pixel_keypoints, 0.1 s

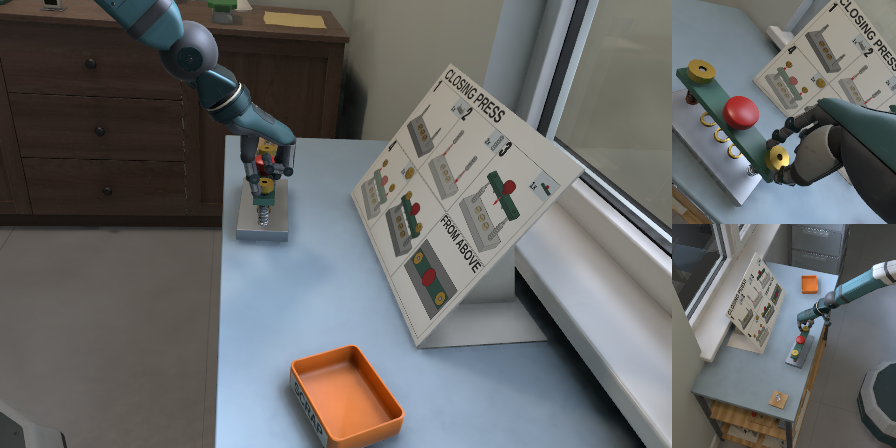R -110 -65 873, -10 85 51, 95 -7 29, 6, tips 1 29 124, 30 57 127, 7 44 71. Camera 502, 10 -85 -51

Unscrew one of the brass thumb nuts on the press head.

R433331501421439500440438501t496499500i503501500m500500500
